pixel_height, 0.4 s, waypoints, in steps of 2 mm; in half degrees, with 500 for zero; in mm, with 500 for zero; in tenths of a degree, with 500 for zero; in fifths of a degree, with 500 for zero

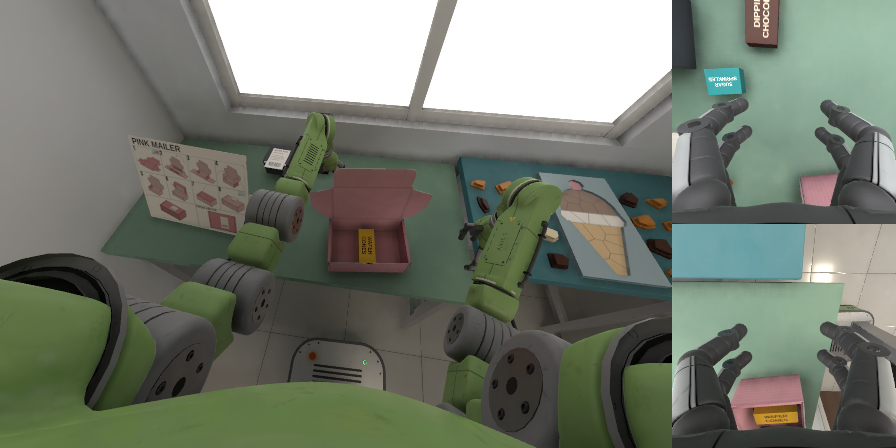R 402 632 297, 0 100 0, -11 0 -99, 81, tips 19 -49 147, 18 48 147, -18 49 147, -18 -49 147. L -38 653 621, 3 97 23, 99 0 -15, 80, tips 19 48 146, 18 -48 146, -18 -47 147, -18 47 147. Base. Head 6 58. Camera 1556, 0 85 53, 100 0 0

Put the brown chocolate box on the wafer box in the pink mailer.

R470251462501500500501t500500500i500500500m500500500 L325175452500500500501t500500500m500500500r500500500 B542516495
